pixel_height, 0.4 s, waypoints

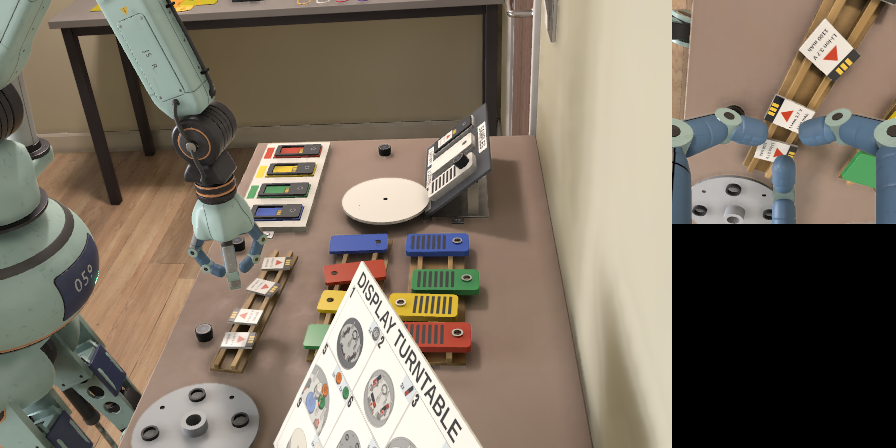R -230 717 1021, 0 100 0, 95 0 -32, 26, tips 0 -21 133, 18 10 133, -18 10 133. Base. Camera 803, -5 53 85, 100 10 0

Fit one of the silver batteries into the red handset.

R228305074500484500518t500491500i508505500m492505500 B500500500
